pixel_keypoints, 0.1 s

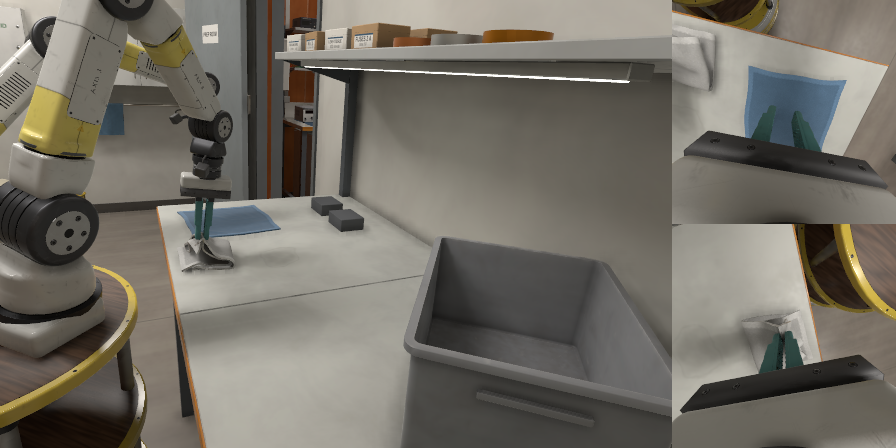R -323 23 1058, -16 94 28, -92 -5 -38, 7. L -384 -137 1298, -6 94 33, -39 -33 86, 30. Camera 473, 6 -94 -33

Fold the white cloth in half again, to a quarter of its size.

R378424503370496495361494497 L369369500
